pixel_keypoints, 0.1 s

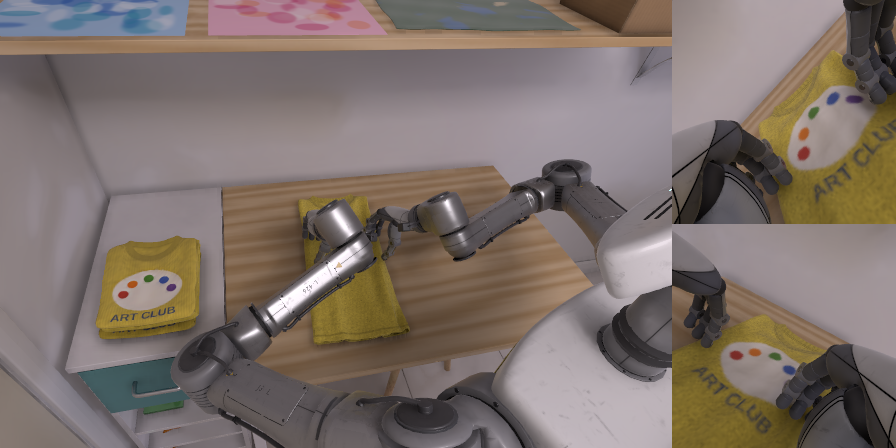R 104 52 1013, -33 73 60, -40 -68 61, 61, tips 12 12 134, 25 90 135, 6 89 135, -11 90 131. L -46 59 988, -23 68 69, 15 73 -67, 62, tips 12 -12 134, 25 -90 136, 7 -90 135, -11 -91 131. Base. Camera 1557, 7 -72 -69

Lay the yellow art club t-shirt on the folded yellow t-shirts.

R559477502547549499531511504t500500500i500500500r500500500 L491484502483554502479517502t500500499i500500500m500500500r500500500 B500500500
